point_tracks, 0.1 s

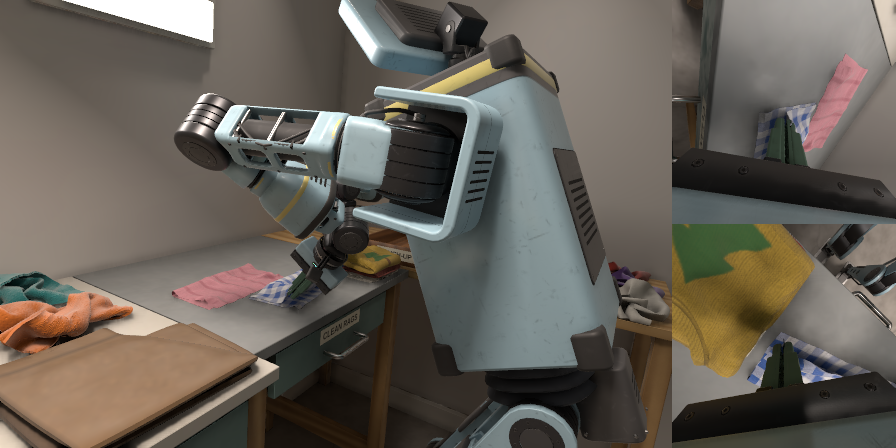R 5 105 1160, -6 98 19, 30 20 -93, 3. L -90 147 940, -57 65 50, -67 -72 17, 2. Base. Camera 1192, 7 -98 -19
0: (339.7, 218.3, 1.138)
1: (335.5, 261.0, 1.171)
2: (338.0, 263.4, 1.150)
10: (324.5, 257.0, 0.879)
11: (290.4, 286.6, 0.942)
12: (297.0, 294.2, 0.938)
base: (0.000, 0.000, 0.000)

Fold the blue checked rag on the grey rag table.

0: (339.6, 217.4, 1.137)
1: (335.3, 260.1, 1.171)
2: (337.9, 262.5, 1.149)
10: (323.9, 255.6, 0.879)
11: (290.0, 285.4, 0.942)
12: (296.8, 293.4, 0.938)
